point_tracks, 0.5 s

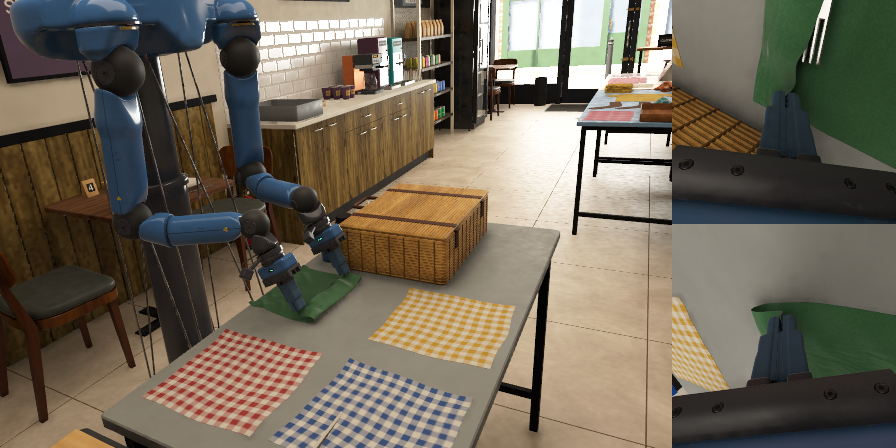R -94 199 1268, 47 88 7, -73 34 60, 2. L 20 128 1441, 48 87 7, -73 35 59, 1. Base. Camera 1451, -7 -94 -34
0: (273.8, 260.9, 1.260)
1: (300.0, 302.5, 1.262)
2: (294.0, 304.7, 1.275)
10: (321.4, 231.1, 1.432)
11: (339.3, 269.7, 1.447)
12: (344.9, 267.4, 1.435)
base: (0.000, 0.000, 0.000)

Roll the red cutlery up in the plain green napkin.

0: (272.2, 264.4, 1.265)
1: (298.1, 305.9, 1.268)
2: (292.6, 307.8, 1.280)
10: (320.3, 233.9, 1.438)
11: (338.3, 272.2, 1.452)
12: (343.5, 270.1, 1.440)
